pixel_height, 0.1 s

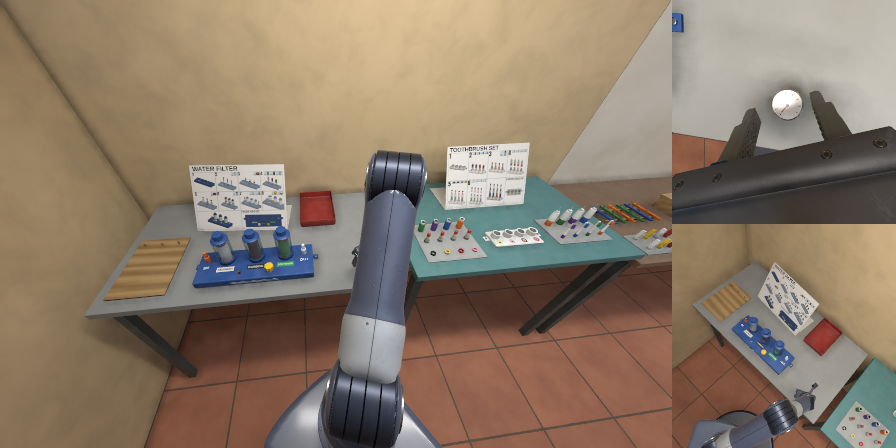R 99 729 602, -18 94 30, 87 1 49, 58. Base. Camera 791, 0 67 74, 100 0 0

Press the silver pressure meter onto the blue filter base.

R361260059500499499500 B500500500
